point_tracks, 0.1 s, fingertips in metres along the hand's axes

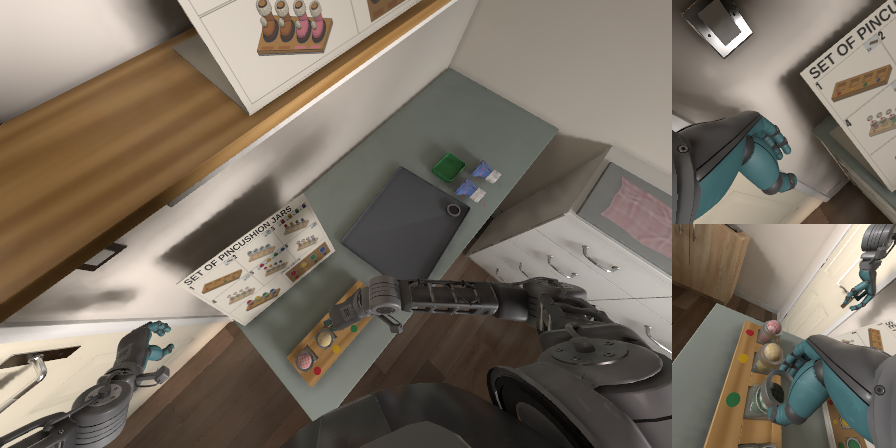R 25 290 692, 0 36 93, -91 38 -14, 50, tips 15 14 124, 23 79 125, 6 78 125, -10 43 56. L -449 305 592, -2 37 93, 58 76 -29, 29, tips 15 -25 124, 24 -69 125, 6 -69 126, -10 -40 66. Base. Head -19 69. Camera 871, 0 -36 -93
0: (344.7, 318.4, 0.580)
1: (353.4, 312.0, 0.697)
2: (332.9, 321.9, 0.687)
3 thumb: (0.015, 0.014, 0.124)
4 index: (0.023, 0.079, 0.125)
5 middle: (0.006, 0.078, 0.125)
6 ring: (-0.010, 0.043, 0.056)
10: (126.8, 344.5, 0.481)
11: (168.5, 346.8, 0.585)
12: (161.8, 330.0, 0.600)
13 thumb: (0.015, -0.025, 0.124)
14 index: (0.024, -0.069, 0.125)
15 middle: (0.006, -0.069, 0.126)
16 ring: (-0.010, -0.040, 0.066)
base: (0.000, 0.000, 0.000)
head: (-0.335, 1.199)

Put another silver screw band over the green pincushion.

0: (344.7, 318.5, 0.580)
1: (351.2, 313.1, 0.696)
2: (335.0, 321.1, 0.688)
3 thumb: (0.016, 0.028, 0.122)
4 index: (0.023, 0.071, 0.124)
5 middle: (0.006, 0.070, 0.123)
10: (126.8, 344.5, 0.481)
11: (168.5, 346.8, 0.585)
12: (161.8, 329.8, 0.600)
14 index: (0.023, -0.069, 0.126)
head: (-0.334, 1.199)
